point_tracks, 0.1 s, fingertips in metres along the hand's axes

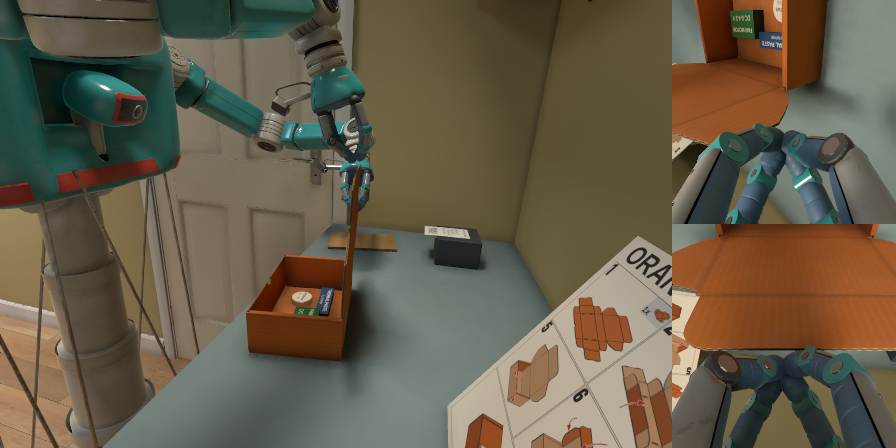R 30 -108 538, 32 91 26, 74 -41 53, 0, tips 0 -8 121, 9 0 122, 0 5 121, -9 0 122. L 43 -44 799, -9 88 -46, -65 29 70, 0, tips 0 6 123, 8 0 124, 0 -6 124, -8 0 125. Base. Camera 373, 2 -95 -30
0: (329.5, 75.7, 0.507)
1: (349.5, 156.0, 0.533)
2: (358.6, 152.1, 0.543)
3 thumb: (0.000, -0.008, 0.121)
4 index: (0.009, 0.000, 0.122)
5 middle: (0.000, 0.005, 0.121)
6 ring: (-0.009, 0.000, 0.122)
10: (356.6, 162.7, 0.853)
11: (350.5, 205.6, 0.806)
12: (356.5, 202.7, 0.792)
13 thumb: (0.000, 0.006, 0.123)
14 index: (0.008, 0.000, 0.124)
15 middle: (0.000, -0.006, 0.124)
16 ring: (-0.008, 0.000, 0.125)
base: (0.000, 0.000, 0.000)

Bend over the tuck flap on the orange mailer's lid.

0: (329.3, 75.7, 0.507)
1: (349.5, 156.0, 0.533)
2: (358.6, 152.1, 0.543)
3 thumb: (0.000, 0.005, 0.113)
4 index: (-0.012, 0.000, 0.107)
5 middle: (0.000, -0.014, 0.106)
6 ring: (0.010, 0.000, 0.107)
10: (356.6, 162.7, 0.853)
11: (350.5, 205.6, 0.806)
12: (356.4, 202.7, 0.792)
13 thumb: (0.000, 0.002, 0.121)
14 index: (0.002, 0.000, 0.120)
15 middle: (0.000, 0.000, 0.120)
16 ring: (0.000, 0.000, 0.121)
